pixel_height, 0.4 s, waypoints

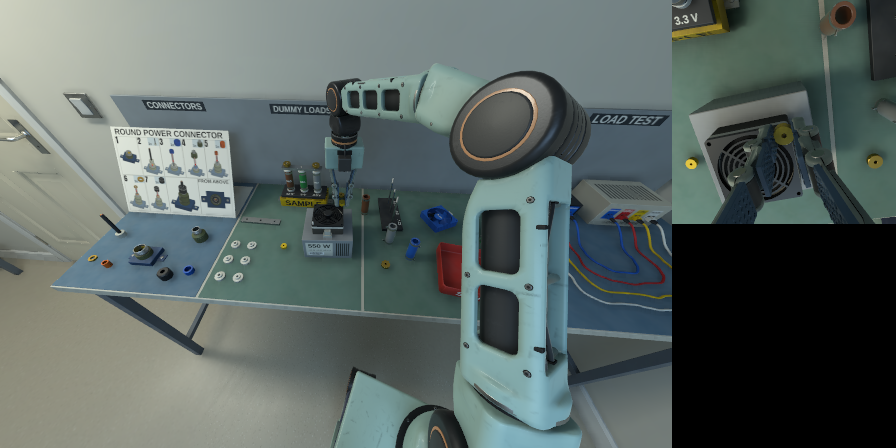R 19 439 526, -1 100 0, 100 1 3, 18. Camera 589, 0 72 69, 100 0 0

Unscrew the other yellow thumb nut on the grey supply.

R342198151500553500510
